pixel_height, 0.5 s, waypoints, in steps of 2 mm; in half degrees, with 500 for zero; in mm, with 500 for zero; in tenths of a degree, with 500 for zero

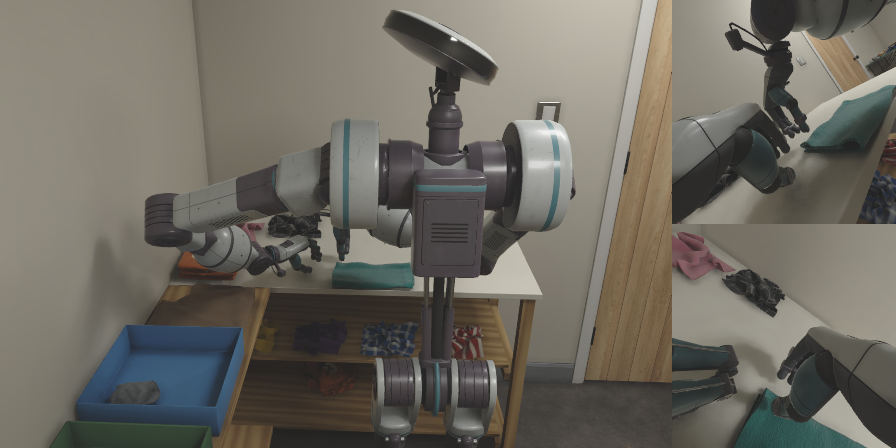R 17 957 1931, 0 100 -3, 5 3 100, 32, tips 20 25 154, 30 77 155, 6 78 155. L -84 973 1872, 44 77 46, -52 64 -57, 26, tips 21 -35 153, 30 -81 154, 6 -81 155. Base. Camera 1815, 0 41 91, 100 0 0

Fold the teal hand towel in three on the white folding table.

R341250429500500500503t499490499i500492499m500492499 L311262421500500500501t500500500i500500500m500501499 B500500500
